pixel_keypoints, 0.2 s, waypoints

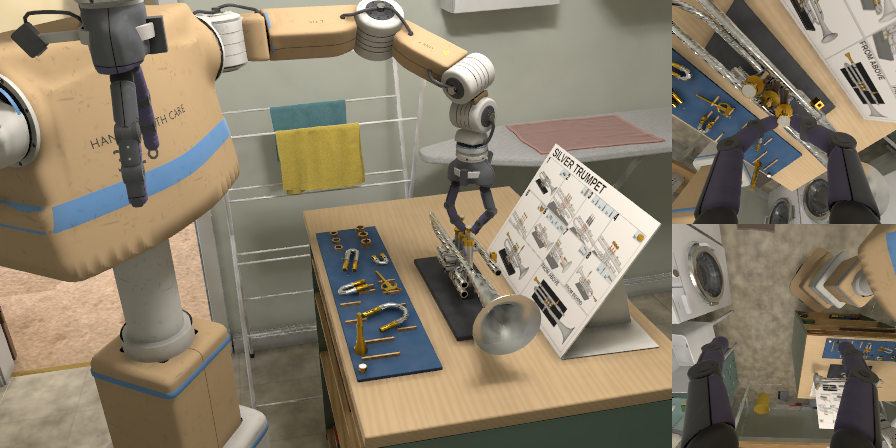R -187 -61 634, 6 89 45, -17 -43 89, 126, tips 0 -74 146, 0 74 147. L 268 4 1314, 5 90 44, 83 20 -52, 11, tips 0 14 145, 0 -13 146. Base. Camera 784, -6 -89 -44

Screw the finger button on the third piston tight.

R284218500301448501316369500 L633419500637503501626499499t500501500i500500500 B500500500
